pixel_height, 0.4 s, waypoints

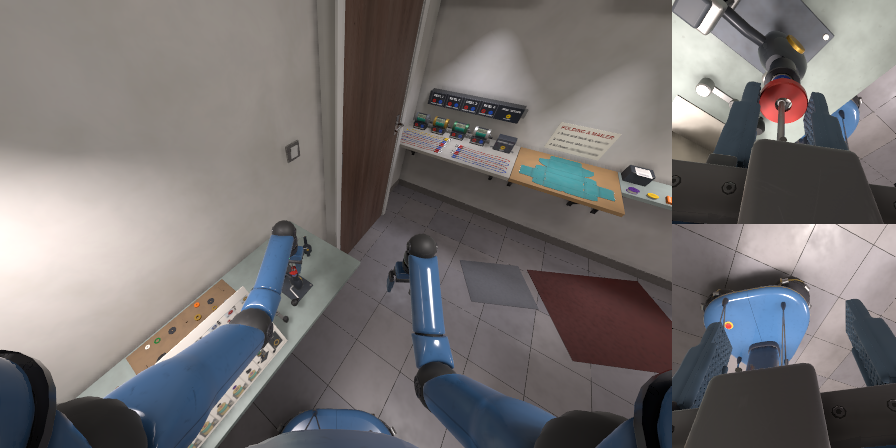R 235 728 392, 0 100 0, 100 0 -2, 94. L -170 794 509, 0 100 0, 100 0 -8, 38. Base. Camera 962, 0 72 69, 100 0 0

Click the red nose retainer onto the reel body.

R403286233 L292269160500500500492 B500500500
